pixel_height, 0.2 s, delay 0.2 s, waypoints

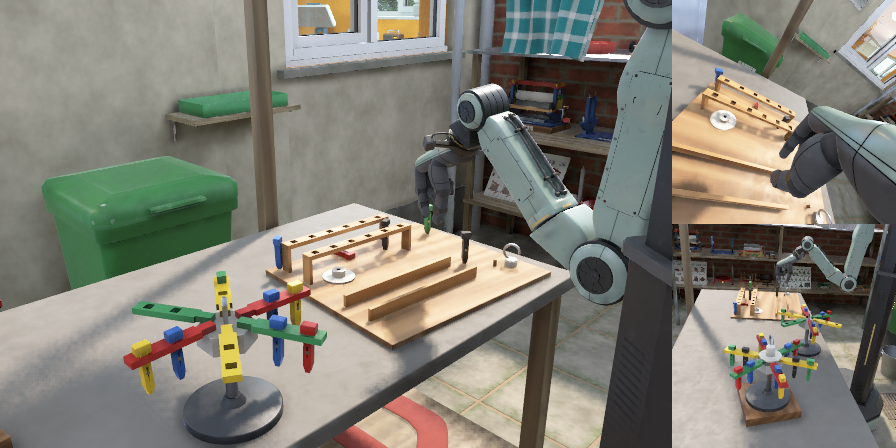R 188 408 1175, -1 100 -1, -36 0 93, 11, tips 19 35 149, 21 78 150, 8 52 89, -13 49 80. Base. Camera 582, -1 34 94, 100 2 0

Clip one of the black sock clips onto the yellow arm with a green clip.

R455206159501513499499t500500500i500501500m500500499r500500499 B500500500
